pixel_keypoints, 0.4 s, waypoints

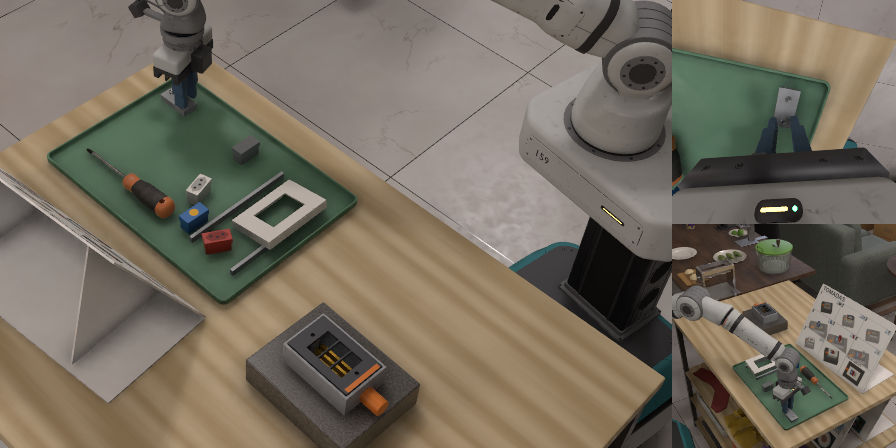R -254 -217 1890, -6 66 75, 44 -65 61, 19. Camera 1320, 6 -66 -75

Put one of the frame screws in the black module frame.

R347227501347315504353304498
